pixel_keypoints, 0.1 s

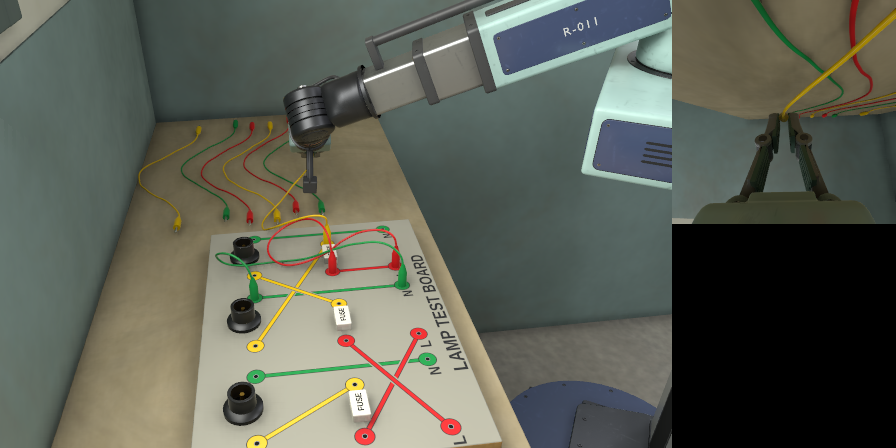R -49 -143 1181, -3 12 99, -100 5 -4, 11. Base. Camera 528, -2 -85 -53

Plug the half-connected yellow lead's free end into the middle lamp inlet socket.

R461340429475389429465388432 B500500500
